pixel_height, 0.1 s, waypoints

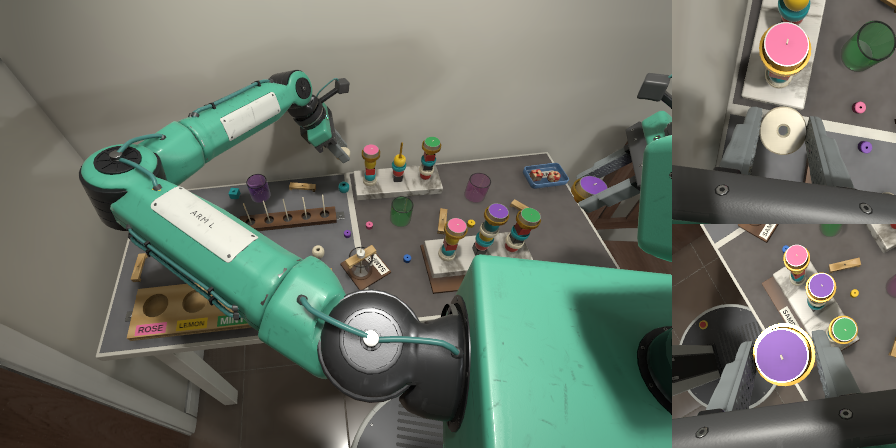R 366 449 377, -48 87 14, 28 0 96, 46. L -12 633 676, 49 87 6, 12 0 -99, 36. Base. Camera 788, -4 81 59, 100 4 0

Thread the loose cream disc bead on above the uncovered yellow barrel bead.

R588189339500499500487 L358139184500495500488 B500500500
